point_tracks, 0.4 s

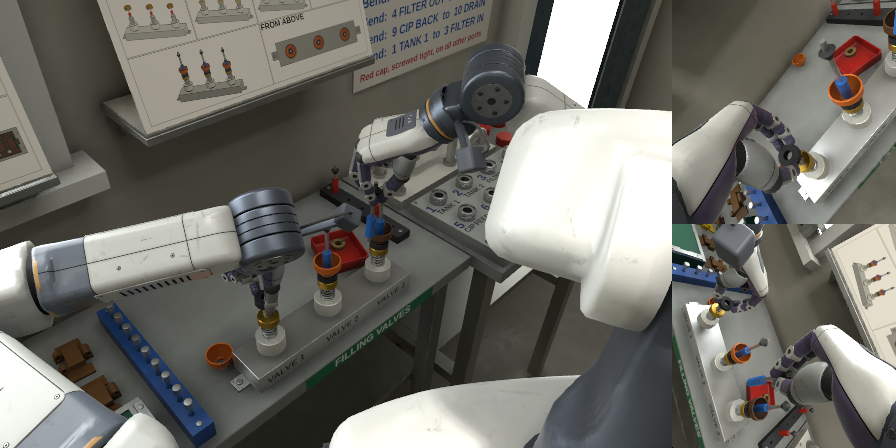R 58 -42 760, -7 62 78, -99 -16 4, 0, tips 15 41 124, 24 51 125, 6 53 125, -10 42 60, -21 40 54. L -99 98 759, 0 79 61, 38 56 -73, 22, tips 15 -27 125, 24 -64 126, 6 -65 125, -10 -42 56, -22 -41 51. Base. Camera 1484, 0 -79 -61
0: (389.5, 128.1, 0.666)
1: (383.7, 194.3, 0.760)
2: (369.5, 192.1, 0.760)
3: (0.015, 0.041, 0.124)
4: (0.024, 0.051, 0.125)
5: (0.006, 0.053, 0.125)
6: (-0.010, 0.042, 0.060)
7: (-0.021, 0.040, 0.054)
10: (256.9, 225.4, 0.686)
11: (268.9, 303.6, 0.744)
12: (260.1, 283.7, 0.775)
13: (0.015, -0.027, 0.125)
14: (0.024, -0.064, 0.126)
15: (0.006, -0.065, 0.125)
16: (-0.010, -0.042, 0.056)
17: (-0.022, -0.041, 0.051)
base: (0.000, 0.000, 0.000)

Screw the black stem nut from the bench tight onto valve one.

0: (389.4, 128.1, 0.666)
1: (383.6, 194.3, 0.760)
2: (369.4, 192.1, 0.760)
3: (0.016, 0.045, 0.123)
4: (0.023, 0.049, 0.125)
5: (0.006, 0.051, 0.124)
6: (-0.010, 0.042, 0.059)
10: (258.5, 226.8, 0.684)
11: (268.8, 301.5, 0.747)
12: (263.0, 288.5, 0.767)
13: (0.015, -0.039, 0.122)
14: (0.023, -0.058, 0.124)
15: (0.006, -0.059, 0.123)
16: (-0.011, -0.043, 0.056)
17: (-0.021, -0.041, 0.051)
